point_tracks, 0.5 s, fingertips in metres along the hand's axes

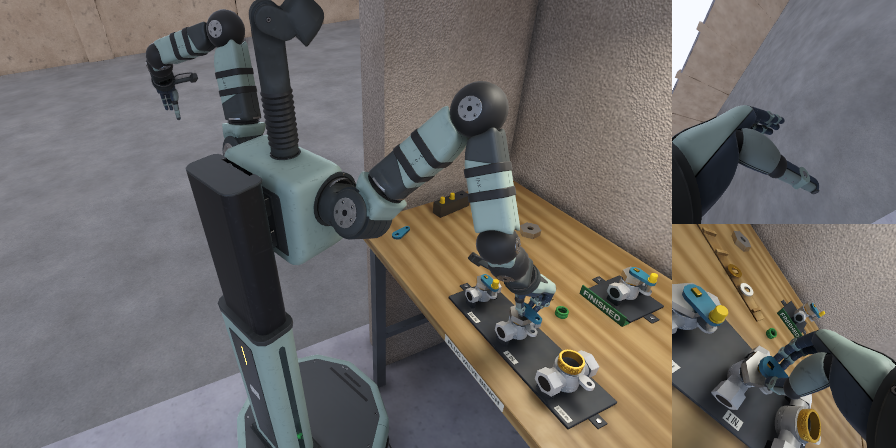R 405 176 920, 9 82 57, 90 -30 30, 19, tips 11 22 105, 19 54 105, 5 53 105, -8 36 47. L -514 -361 1407, 5 80 60, 41 53 -74, 81, tips 13 10 103, 18 -89 104, 3 -89 105, -11 -90 102. Base. Camera 810, -7 -81 -58
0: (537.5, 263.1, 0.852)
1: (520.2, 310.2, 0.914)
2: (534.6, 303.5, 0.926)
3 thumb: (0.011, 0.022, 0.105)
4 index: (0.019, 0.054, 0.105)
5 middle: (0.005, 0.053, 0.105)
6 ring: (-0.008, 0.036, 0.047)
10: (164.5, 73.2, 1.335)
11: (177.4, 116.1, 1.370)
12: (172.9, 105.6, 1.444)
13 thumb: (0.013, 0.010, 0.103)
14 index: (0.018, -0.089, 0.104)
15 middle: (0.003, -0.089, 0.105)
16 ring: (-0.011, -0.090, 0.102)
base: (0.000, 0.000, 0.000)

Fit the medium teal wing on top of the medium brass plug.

0: (536.8, 264.3, 0.854)
1: (522.1, 310.0, 0.919)
2: (531.3, 305.9, 0.926)
3 thumb: (0.013, 0.037, 0.101)
4 index: (0.019, 0.048, 0.104)
5 middle: (0.005, 0.045, 0.103)
6 ring: (-0.008, 0.037, 0.047)
10: (164.5, 73.2, 1.335)
11: (177.3, 116.1, 1.370)
12: (172.9, 105.6, 1.444)
